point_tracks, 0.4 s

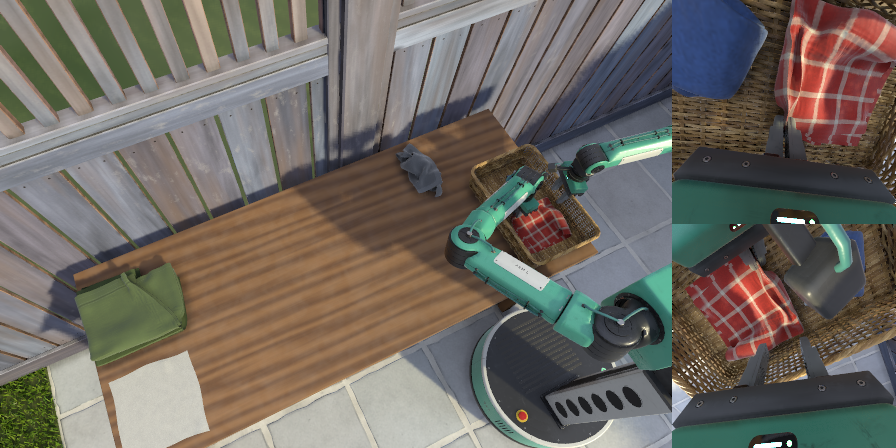R 764 -104 1620, -7 46 89, -10 -89 45, 43. L 644 -39 1671, 17 49 86, 43 74 -51, 4. Base. Camera 2326, 1 -43 -90
0: (575.5, 173.6, 1.514)
1: (560.0, 200.6, 1.606)
2: (554.3, 185.0, 1.634)
10: (522.2, 193.8, 1.569)
11: (518.7, 214.5, 1.665)
12: (514.4, 209.6, 1.678)
base: (0.000, 0.000, 0.000)

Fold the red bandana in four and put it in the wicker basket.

0: (579.5, 180.0, 1.498)
1: (562.5, 206.3, 1.592)
2: (562.1, 190.6, 1.619)
10: (522.2, 193.8, 1.569)
11: (518.3, 214.1, 1.666)
12: (514.8, 210.0, 1.677)
